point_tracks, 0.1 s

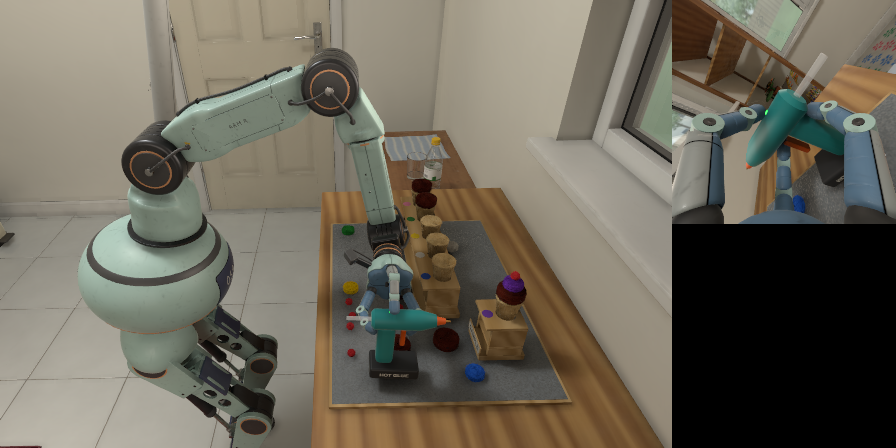R 99 169 788, -4 60 -80, -2 80 60, 53, tips 0 -32 146, 31 18 146, -31 18 146. Base. Camera 1487, -3 -83 -56
0: (387.9, 272.6, 0.884)
1: (393.4, 305.1, 0.766)
2: (389.6, 333.3, 0.810)
3: (0.000, -0.032, 0.146)
4: (0.031, 0.018, 0.146)
5: (-0.031, 0.018, 0.146)
base: (0.000, 0.000, 0.000)

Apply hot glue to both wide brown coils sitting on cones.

0: (383.7, 243.8, 0.909)
1: (398.0, 274.2, 0.796)
2: (391.3, 297.4, 0.830)
3: (0.000, -0.030, 0.145)
4: (0.024, 0.014, 0.145)
5: (-0.025, 0.015, 0.145)
